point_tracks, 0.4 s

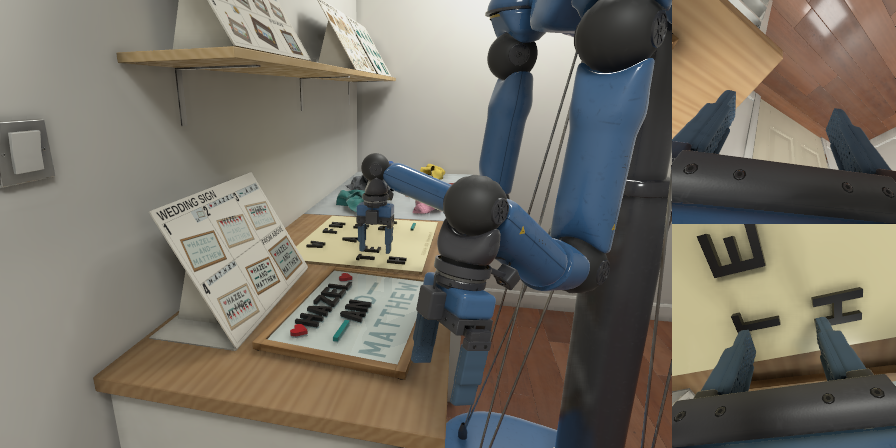R 110 65 1243, 2 96 27, 95 7 -32, 63. L 138 195 586, -15 98 16, 30 20 -93, 94. Base. Camera 463, -2 -96 -28
0: (374.4, 204.4, 1.210)
1: (359.9, 245.0, 1.256)
2: (389.1, 247.5, 1.230)
10: (457.7, 284.3, 0.567)
11: (464.7, 395.7, 0.533)
12: (419.6, 351.0, 0.640)
base: (0.000, 0.000, 0.000)

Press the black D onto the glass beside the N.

0: (378.5, 196.2, 1.305)
1: (364.9, 234.2, 1.351)
2: (392.1, 236.3, 1.326)
10: (457.6, 284.1, 0.567)
11: (464.7, 395.5, 0.533)
12: (419.6, 350.9, 0.640)
